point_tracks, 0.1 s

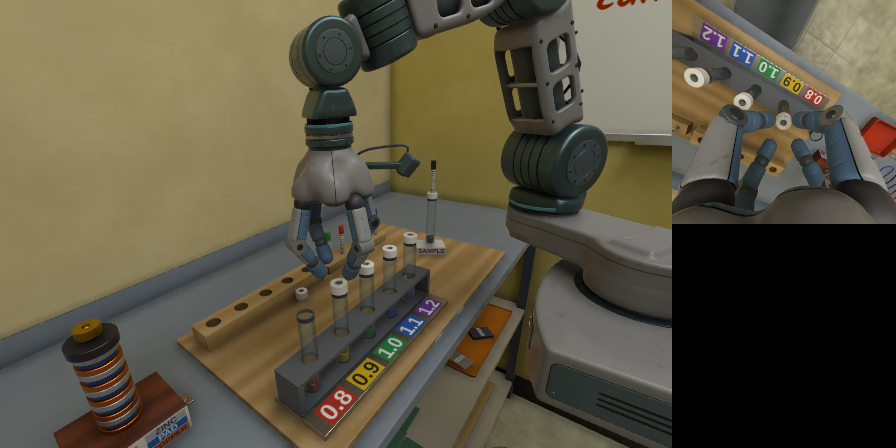R 2 51 480, 6 93 36, -82 25 -51, 37, tips 0 -28 157, 28 0 157, 0 28 157, -28 0 157. Base. Camera 424, -6 -93 -36
0: (330.9, 176.1, 0.437)
1: (352.1, 253.4, 0.494)
2: (319.1, 265.6, 0.465)
3: (0.000, -0.028, 0.157)
4: (0.028, 0.000, 0.157)
5: (0.000, 0.028, 0.157)
6: (-0.028, 0.000, 0.157)
base: (0.000, 0.000, 0.000)

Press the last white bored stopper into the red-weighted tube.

0: (329.9, 163.9, 0.431)
1: (352.1, 243.3, 0.489)
2: (317.7, 255.5, 0.459)
3: (0.000, -0.029, 0.157)
4: (0.028, 0.000, 0.158)
5: (0.000, 0.028, 0.158)
6: (-0.028, 0.000, 0.158)
